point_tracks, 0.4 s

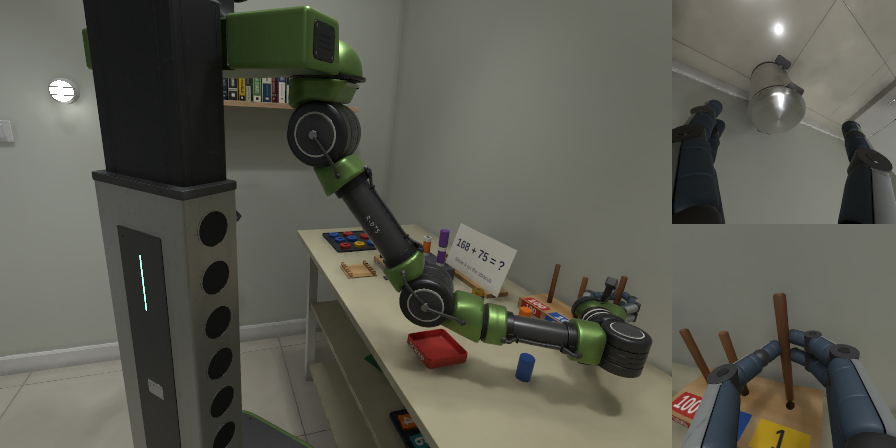R 643 172 828, 80 -14 59, 60 27 -75, 5, tips 0 -10 144, 12 11 147, -12 11 147. L -576 163 1549, -35 90 28, -66 -2 -76, 126, tips 0 75 145, 12 -74 147, -12 -74 147. Base. Camera 1292, 5 -95 -30
0: (596.1, 312.8, 0.757)
1: (609.3, 295.7, 0.837)
2: (622.1, 300.2, 0.818)
3: (0.000, -0.010, 0.144)
4: (0.012, 0.011, 0.147)
5: (-0.012, 0.011, 0.147)
10: (207.6, 236.3, 1.516)
11: (184.1, 262.1, 1.494)
12: (216.1, 260.1, 1.604)
13: (0.000, 0.075, 0.145)
14: (0.012, -0.074, 0.147)
15: (-0.012, -0.074, 0.147)
base: (0.000, 0.000, 0.000)

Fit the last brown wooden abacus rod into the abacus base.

0: (595.9, 314.0, 0.758)
1: (610.3, 297.4, 0.836)
2: (620.7, 301.1, 0.821)
3: (0.000, 0.018, 0.128)
4: (0.012, -0.017, 0.130)
5: (-0.012, -0.017, 0.130)
10: (207.6, 236.2, 1.516)
11: (184.1, 262.1, 1.494)
12: (216.1, 260.1, 1.604)
